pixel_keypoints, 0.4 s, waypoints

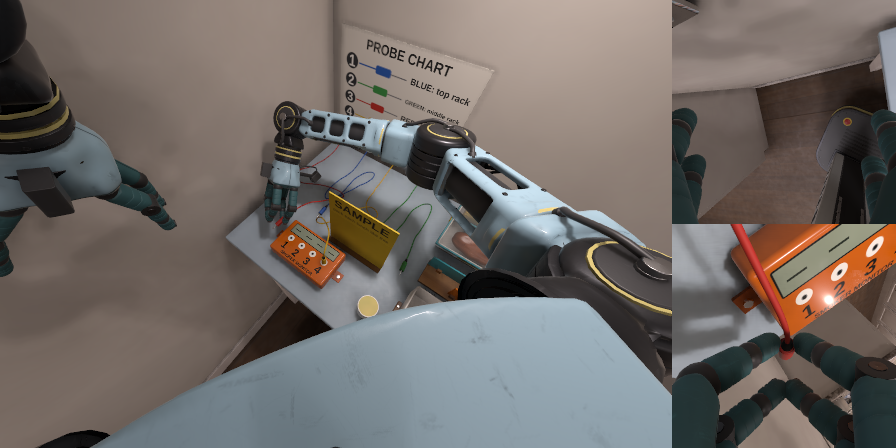R -146 -20 552, -25 92 29, 48 38 -79, 7, tips 19 -9 131, 19 13 132, -19 7 131, -19 -5 131. L -273 3 249, -42 53 74, 71 -31 63, 112, tips 19 66 131, 19 -66 131, -19 -66 131, -19 66 131. Base. Head -20 60. Camera 552, 0 -50 -87

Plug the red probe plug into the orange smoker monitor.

R440415423439488461439493468t500511495i500481491m500486492r500514492 L191374500 B500500500
